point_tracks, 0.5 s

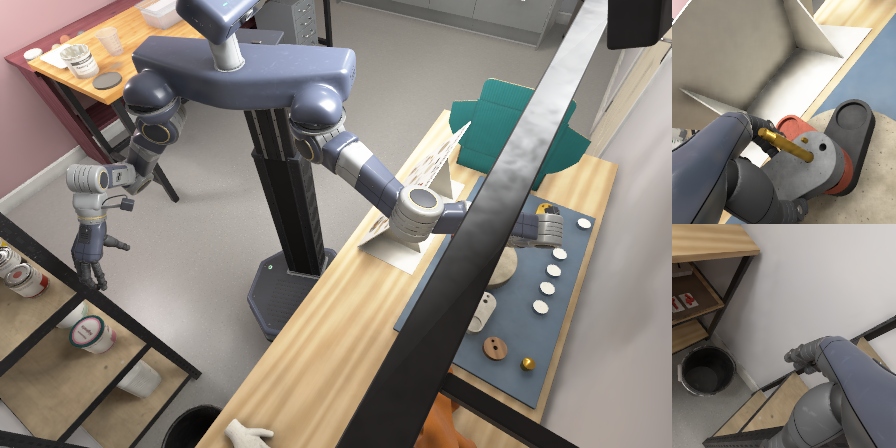R -577 109 980, 6 59 81, -22 79 -56, 96, tips 15 -12 123, 21 106 124, 4 106 125, -13 107 122, -28 104 102. L 401 65 1046, 2 61 79, 63 61 -49, 49, tips 16 -15 125, 24 -79 125, 6 -78 126, -10 -43 56, -22 -42 51. Base. Camera 1021, -6 -59 -80
0: (85.6, 239.6, 0.883)
1: (125.0, 246.6, 1.013)
2: (100.1, 285.0, 0.947)
3: (0.015, -0.012, 0.123)
4: (0.021, 0.106, 0.124)
5: (0.004, 0.106, 0.125)
6: (-0.013, 0.107, 0.122)
7: (-0.028, 0.104, 0.102)
10: (493.1, 219.8, 0.951)
11: (490.0, 254.4, 1.030)
12: (469.8, 238.6, 1.063)
13: (0.016, -0.015, 0.125)
14: (0.024, -0.079, 0.125)
15: (0.006, -0.078, 0.126)
16: (-0.010, -0.043, 0.056)
17: (-0.022, -0.042, 0.051)
base: (0.000, 0.000, 0.000)

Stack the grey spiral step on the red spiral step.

0: (85.5, 239.5, 0.884)
1: (124.9, 246.6, 1.013)
2: (100.0, 284.9, 0.948)
10: (492.4, 220.9, 0.955)
11: (487.2, 253.5, 1.038)
12: (471.5, 241.2, 1.064)
13: (0.018, -0.043, 0.118)
14: (0.022, -0.064, 0.123)
15: (0.006, -0.063, 0.122)
17: (-0.021, -0.042, 0.051)
